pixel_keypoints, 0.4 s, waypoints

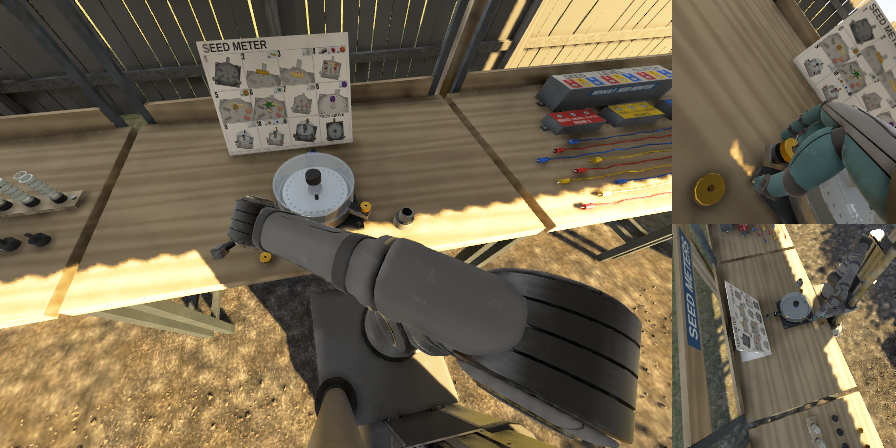R -165 10 528, -1 50 87, -35 -81 47, 35, tips 13 7 104, 13 72 105, 5 37 63. Base. Head -10 58. Camera 519, 0 -53 -85

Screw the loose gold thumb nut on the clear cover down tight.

R434464494450526491443494498t500500500i500499500m500500500 B500500500
